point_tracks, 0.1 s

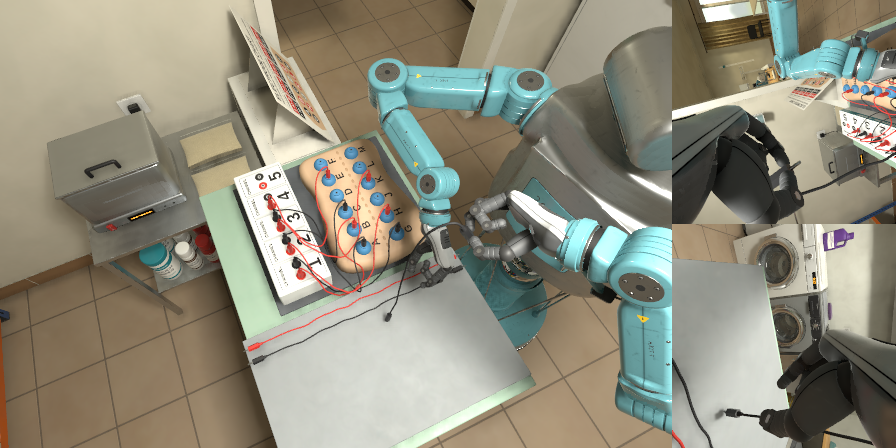R 190 119 932, -47 66 59, 56 74 -39, 17, tips 15 25 124, 15 70 126, 6 43 74. L 187 16 596, -82 29 49, 6 90 -44, 1, tips 18 -34 106, 19 -56 108, 6 -45 63. Base. Camera 1896, -3 -45 -89
0: (450.9, 241.5, 0.861)
1: (412.7, 268.4, 0.939)
2: (422.9, 281.0, 0.924)
3: (0.015, 0.025, 0.124)
4: (0.015, 0.070, 0.126)
5: (0.006, 0.043, 0.074)
10: (550.7, 208.4, 0.537)
11: (463.9, 240.5, 0.591)
12: (461.0, 227.4, 0.600)
13: (0.018, -0.034, 0.106)
14: (0.019, -0.056, 0.108)
15: (0.006, -0.045, 0.063)
base: (0.000, 0.000, 0.000)

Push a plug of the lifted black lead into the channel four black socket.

0: (449.4, 252.1, 0.867)
1: (411.5, 278.0, 0.944)
2: (421.7, 290.8, 0.930)
3: (0.015, 0.024, 0.124)
4: (0.015, 0.069, 0.125)
5: (0.006, 0.044, 0.073)
10: (552.4, 204.0, 0.524)
11: (463.2, 236.8, 0.577)
12: (460.4, 224.2, 0.586)
13: (0.018, -0.043, 0.102)
14: (0.021, -0.047, 0.103)
